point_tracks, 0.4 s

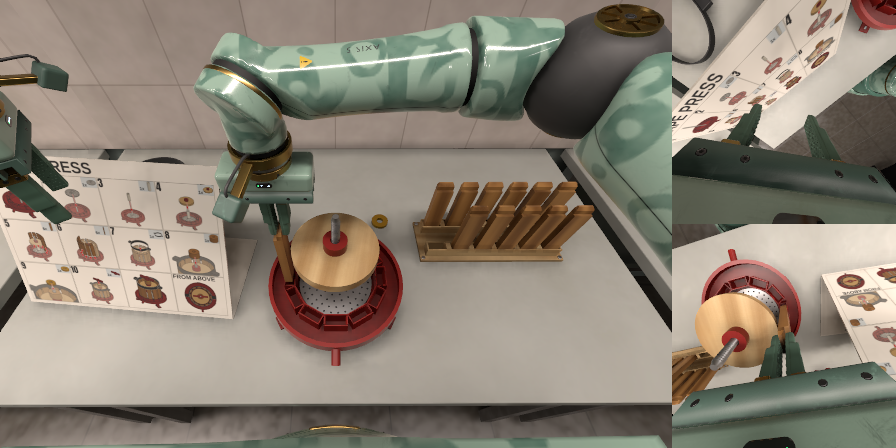R -84 2 446, 0 61 79, -100 0 0, 7. L -378 -37 404, 1 62 79, 53 66 -53, 61. Base. Head -1 52. Camera 1434, 0 -62 -79
0: (263.8, 161.8, 0.351)
1: (287.6, 224.3, 0.446)
2: (269.7, 224.3, 0.446)
10: (-31.7, 115.6, 0.309)
11: (56.1, 215.0, 0.382)
12: (53.6, 178.2, 0.425)
base: (0.000, 0.000, 0.000)
head: (-0.014, 0.906)

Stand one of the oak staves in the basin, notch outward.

0: (265.6, 169.3, 0.358)
1: (286.5, 228.7, 0.454)
2: (273.3, 228.8, 0.453)
10: (-31.8, 115.6, 0.309)
11: (56.1, 215.1, 0.382)
12: (53.6, 178.3, 0.425)
